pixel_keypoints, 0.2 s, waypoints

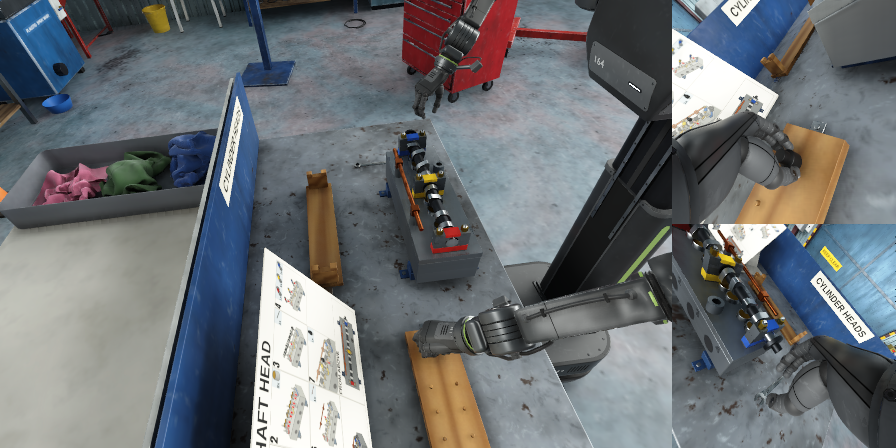R 267 -324 1065, 9 68 73, -89 39 -25, 29, tips 13 18 104, 20 60 105, 6 60 105, -8 34 55, -18 33 50. L 201 251 751, 8 68 73, 90 26 -34, 20, tips 12 -22 105, 20 -54 105, 6 -55 105, -8 -34 55, -18 -33 50. Base. Camera 773, -9 -68 -73

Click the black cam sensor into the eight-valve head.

R595271500598327501583336499t499500500i499500500m500500501r500500500l500500500 L604639498604685502591679496t501494498i500502500m500502500r500500500l501500499 B500499500
